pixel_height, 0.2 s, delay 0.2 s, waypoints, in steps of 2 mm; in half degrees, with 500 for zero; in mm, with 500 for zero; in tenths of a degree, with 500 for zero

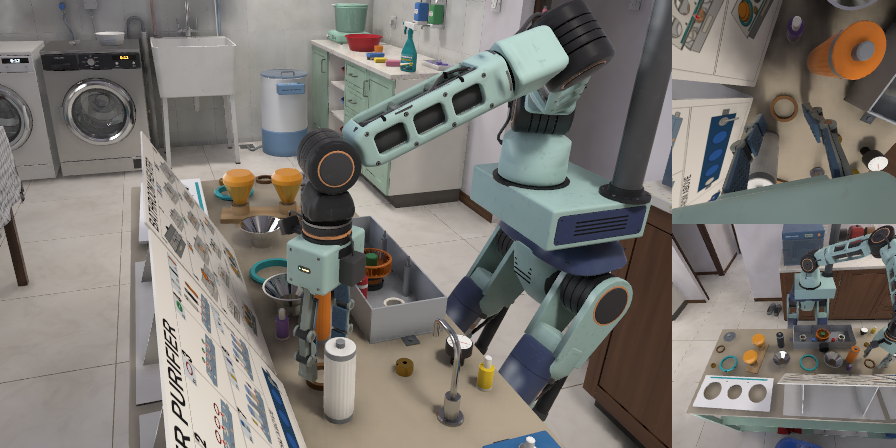R -7 492 656, -1 100 0, 56 0 83, 64. Base. Camera 1361, 1 41 91, 100 -2 0

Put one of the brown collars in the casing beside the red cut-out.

R323351435500500500500 B500501500
